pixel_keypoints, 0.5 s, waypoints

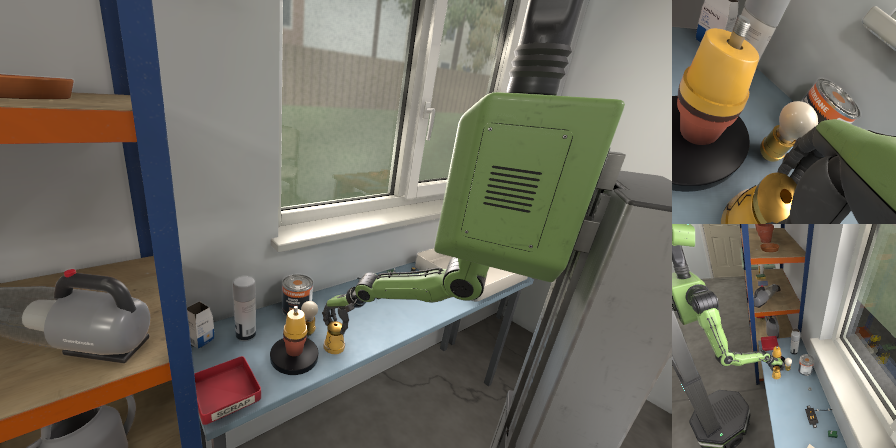R -1 341 1117, -7 93 36, -73 -30 62, 49, tips 15 15 124, 21 79 125, 4 79 125, -13 74 122. Base. Camera 812, 7 -93 -36

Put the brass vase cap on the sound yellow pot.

R502596493505648497493637489t500511499i500492500m501494499r500499500 B500500500
